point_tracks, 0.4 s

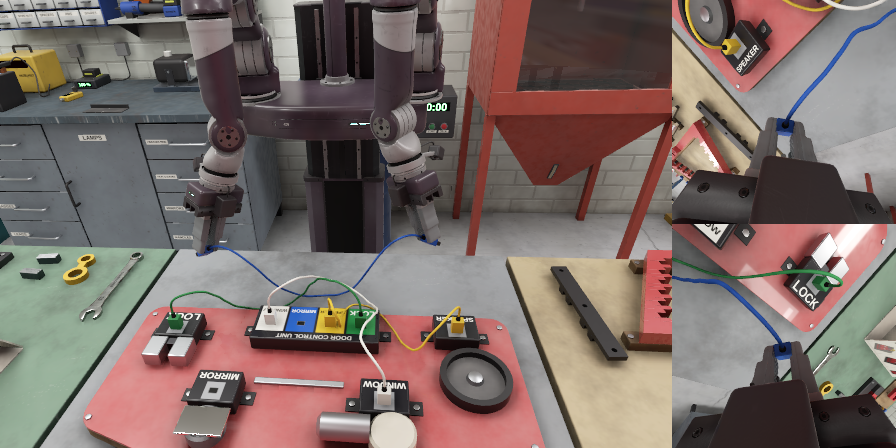R -252 39 835, -27 89 35, -64 10 -76, 19. L 176 18 829, 34 89 31, -47 -13 87, 19. Base. Camera 618, -5 -85 -52
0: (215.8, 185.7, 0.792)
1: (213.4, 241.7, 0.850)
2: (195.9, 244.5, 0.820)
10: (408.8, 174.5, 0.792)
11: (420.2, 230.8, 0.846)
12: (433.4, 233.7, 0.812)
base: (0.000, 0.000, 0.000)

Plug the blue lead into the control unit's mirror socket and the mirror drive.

0: (211.5, 194.5, 0.746)
1: (208.5, 259.3, 0.779)
2: (197.5, 259.7, 0.767)
10: (380.9, 176.4, 0.773)
11: (388.0, 239.3, 0.808)
12: (396.3, 240.2, 0.793)
